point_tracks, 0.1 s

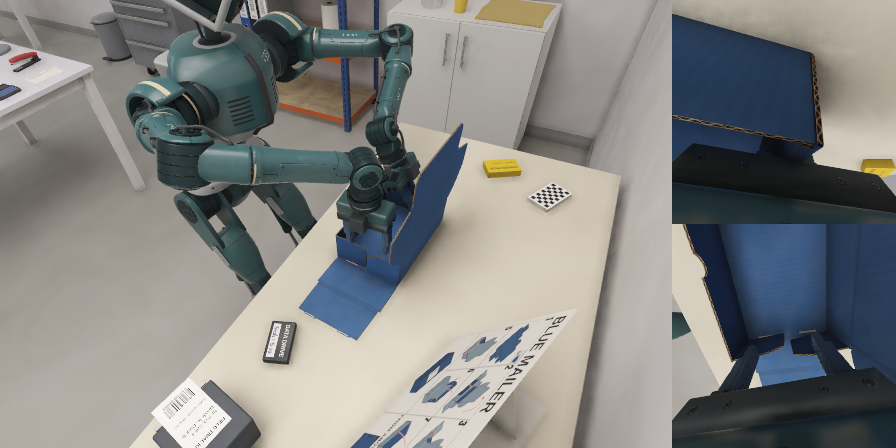R 69 38 910, 10 66 74, 88 29 -38, 74. L 201 -52 1075, 45 79 42, 55 -61 57, 13. Base. Camera 762, -6 -70 -71
0: (364.5, 201.8, 0.821)
1: (347.7, 234.0, 0.928)
2: (387.2, 247.4, 0.892)
10: (395.2, 162.7, 1.025)
11: (416.3, 198.8, 1.085)
12: (410.6, 206.3, 1.066)
base: (0.000, 0.000, 0.000)

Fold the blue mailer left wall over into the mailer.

0: (363.8, 207.3, 0.831)
1: (346.9, 238.7, 0.938)
2: (386.3, 252.2, 0.902)
10: (396.1, 165.7, 1.032)
11: (418.1, 199.7, 1.096)
12: (410.5, 210.1, 1.071)
